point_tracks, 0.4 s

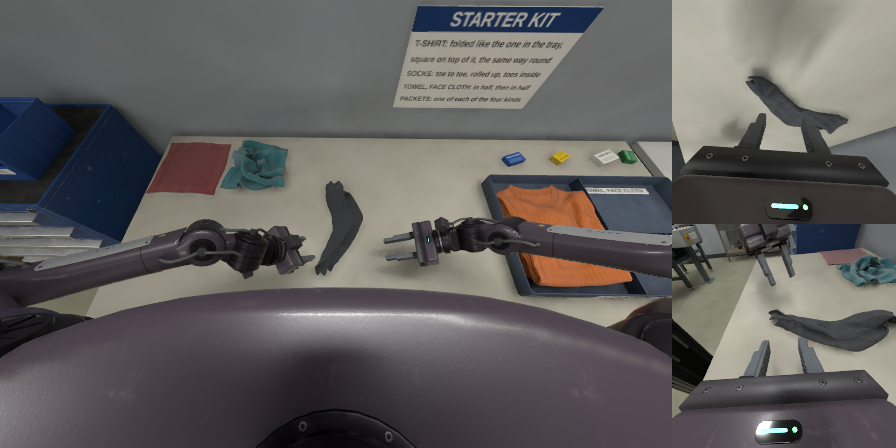R 151 71 633, -90 20 39, -1 -89 45, 40. L -86 70 634, 44 8 89, -47 -83 31, 50. Base. Head 0 63. Camera 713, 0 -45 -89
0: (433.7, 240.8, 0.587)
1: (389.5, 258.4, 0.620)
2: (387.1, 238.4, 0.647)
10: (275.8, 248.9, 0.526)
11: (299.2, 237.3, 0.644)
12: (310.0, 258.7, 0.623)
base: (0.000, 0.000, 0.000)
head: (-0.001, 1.100)

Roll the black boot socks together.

0: (433.7, 240.8, 0.586)
1: (389.5, 258.4, 0.620)
2: (387.1, 238.4, 0.647)
10: (278.6, 247.9, 0.520)
11: (296.1, 237.8, 0.643)
12: (312.6, 256.4, 0.619)
head: (0.001, 1.099)
